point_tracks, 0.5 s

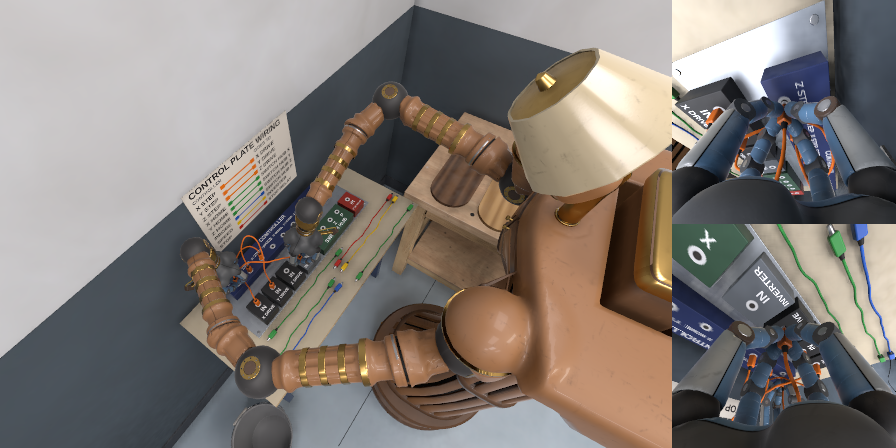R -133 123 1219, -19 58 79, -46 66 -59, 9, tips 0 -14 178, 15 0 178, 0 14 178, -13 0 178. L -367 205 1218, 15 45 88, -98 -5 19, 9, tips 0 15 178, 14 0 178, 0 -14 177, -15 0 177. Base. Camera 1221, -1 -54 -84
0: (302.3, 238.8, 1.124)
1: (300.8, 253.8, 1.228)
2: (296.7, 259.5, 1.211)
3: (0.000, -0.014, 0.178)
4: (0.015, 0.000, 0.178)
5: (0.000, 0.014, 0.178)
6: (-0.013, 0.000, 0.178)
10: (219.7, 268.3, 1.113)
11: (231.0, 278.7, 1.221)
12: (238.3, 279.4, 1.215)
13: (0.000, 0.015, 0.178)
14: (0.014, 0.000, 0.178)
15: (0.000, -0.014, 0.177)
16: (-0.015, 0.000, 0.177)
base: (0.000, 0.000, 0.000)

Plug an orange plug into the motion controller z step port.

0: (302.4, 238.8, 1.124)
1: (300.2, 254.7, 1.225)
2: (297.4, 258.6, 1.213)
3: (0.000, 0.015, 0.156)
4: (-0.027, 0.000, 0.143)
5: (0.000, -0.026, 0.144)
6: (0.028, 0.000, 0.143)
10: (221.6, 271.0, 1.129)
11: (233.7, 281.1, 1.237)
12: (238.7, 281.6, 1.233)
13: (0.000, -0.014, 0.157)
14: (-0.027, 0.000, 0.144)
15: (0.000, 0.027, 0.143)
16: (0.025, 0.000, 0.144)
